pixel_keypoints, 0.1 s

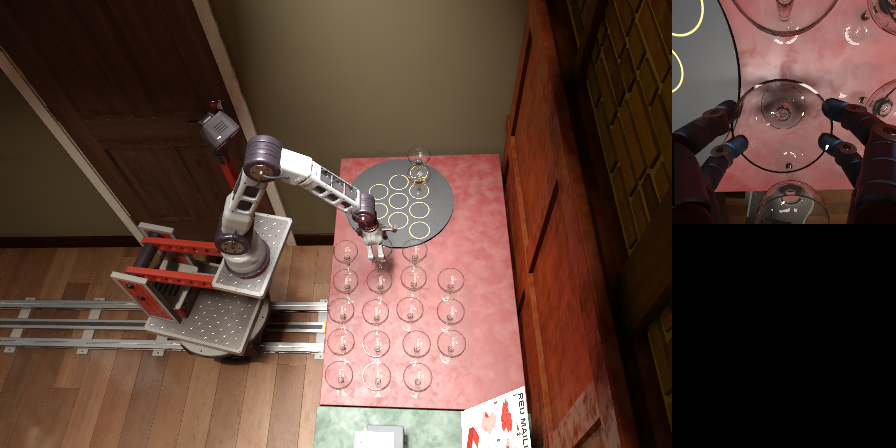R 156 88 2031, 27 55 79, -7 83 -55, 74, tips 19 -48 147, 18 42 147, -18 42 147, -18 -44 146. Base. Camera 1852, -13 -55 -82

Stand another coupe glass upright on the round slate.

R535497492543511490542539494t500508500i500483498m500484498r500519498 B500500500
